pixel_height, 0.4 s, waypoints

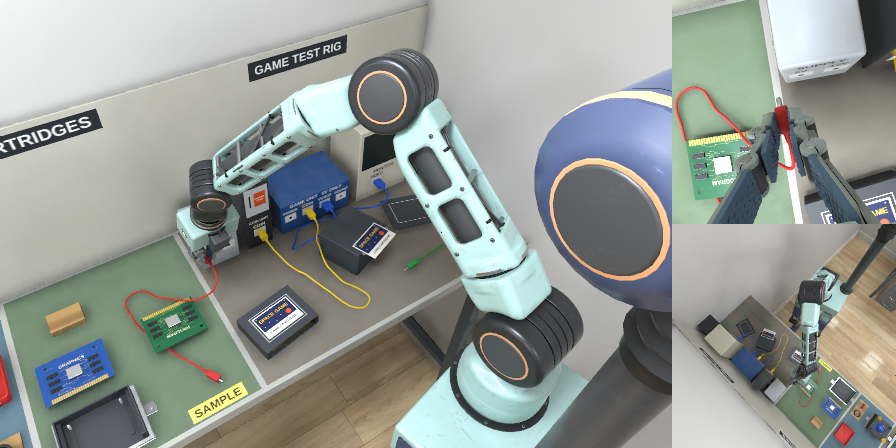R -245 843 690, -22 94 27, 79 0 61, 12. Base. Camera 965, 2 73 68, 100 -3 0

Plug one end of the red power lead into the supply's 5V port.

R214259075500510500488 B500500500
